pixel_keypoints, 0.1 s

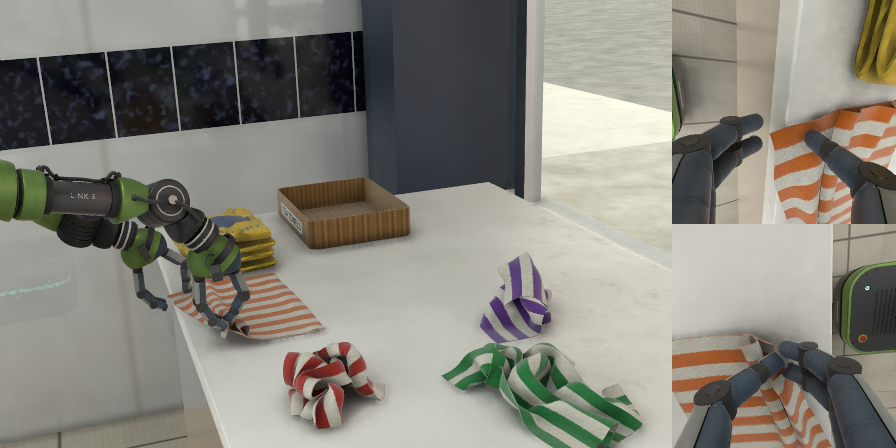R -195 165 1479, 10 94 32, -96 18 -24, 0, tips 0 -9 145, 12 3 146, -12 4 145. L -327 141 1717, 44 81 39, 84 -52 14, 38, tips 0 28 146, 12 -28 147, -12 -27 147. Base. Camera 644, -5 -95 -30

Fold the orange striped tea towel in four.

Rt500523486i500481490m500484491 L307535501352593501324618501t500500500i500499500m500500500 B500500500
